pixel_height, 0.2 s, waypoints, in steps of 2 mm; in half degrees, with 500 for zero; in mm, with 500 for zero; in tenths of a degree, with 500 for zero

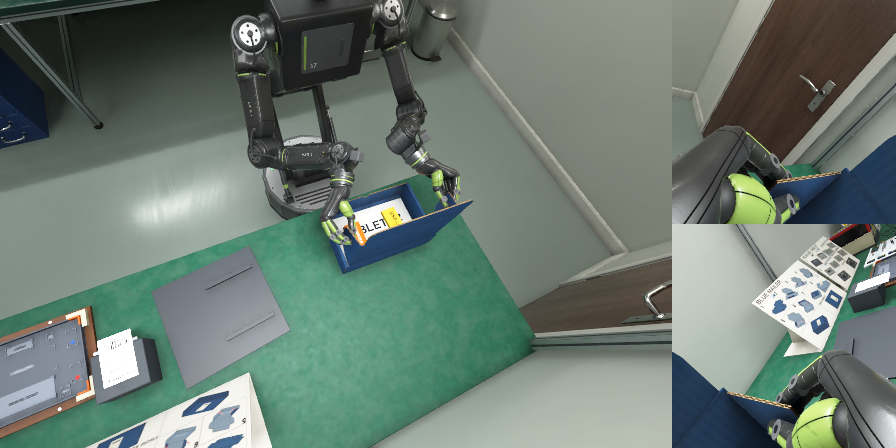R 111 720 262, 52 33 -78, -83 -1 -56, 0, tips 16 39 123, 21 51 124, 5 51 124, -13 51 121, -27 56 108. L 388 717 374, 17 32 -93, -98 0 -18, 0, tips 15 -40 123, 21 -52 126, 5 -52 124, -12 -53 121, -27 -53 109. Base. Camera 1740, 10 92 39, 99 -10 0

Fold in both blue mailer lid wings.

R352237510500506500500t504535480i498480490m500491495r501496498l500500500 L445204511500494501500t505463478i498525487m500510495r501505497l500500500 B500500500
